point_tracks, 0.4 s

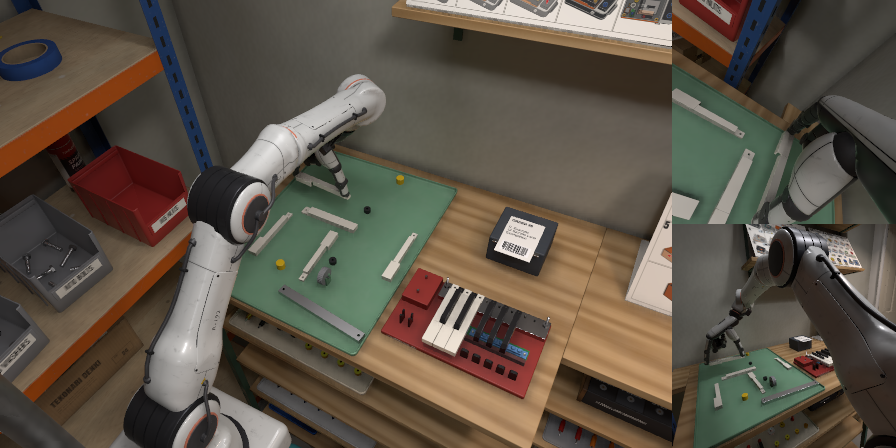R -44 -110 1274, 10 69 71, -81 -36 47, 93, tips 21 -11 176, 21 143 177, 9 63 89, -14 59 80, -31 59 73. Base. Camera 1801, -9 -69 -71
0: (311.1, 140.4, 1.188)
1: (335.8, 186.5, 1.247)
2: (300.0, 172.1, 1.300)
3: (0.021, -0.011, 0.176)
4: (0.021, 0.143, 0.177)
5: (0.009, 0.063, 0.089)
6: (-0.014, 0.059, 0.080)
7: (-0.031, 0.059, 0.073)
base: (0.000, 0.000, 0.000)

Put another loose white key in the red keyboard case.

0: (325.3, 145.2, 1.142)
1: (339.4, 197.2, 1.194)
2: (322.2, 174.1, 1.259)
3: (0.022, 0.000, 0.178)
4: (0.021, 0.133, 0.180)
6: (-0.015, 0.061, 0.079)
7: (-0.030, 0.059, 0.072)
